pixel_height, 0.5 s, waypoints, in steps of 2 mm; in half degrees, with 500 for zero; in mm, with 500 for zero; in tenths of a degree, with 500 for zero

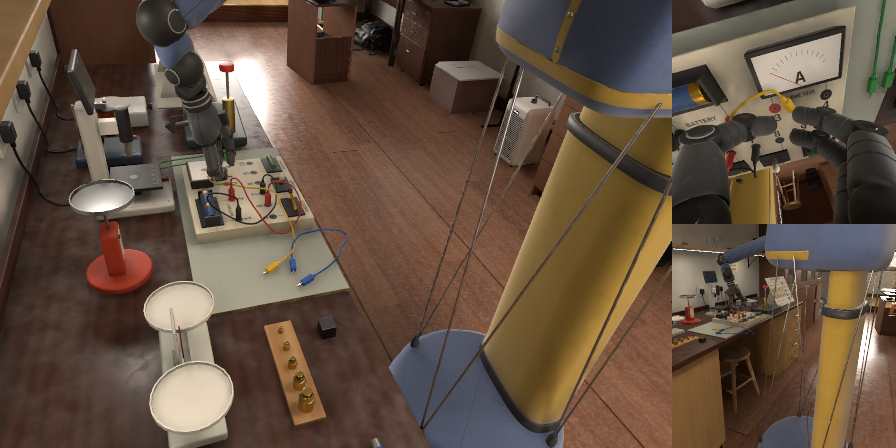R -214 596 1003, 23 96 17, -7 -16 99, 15, tips 0 -20 158, 15 18 160, -15 18 160. Base. Camera 1431, 5 59 81, 100 -9 0

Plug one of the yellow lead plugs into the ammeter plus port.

R221165419506480482501t500500500i500500499m500500500 B500500500
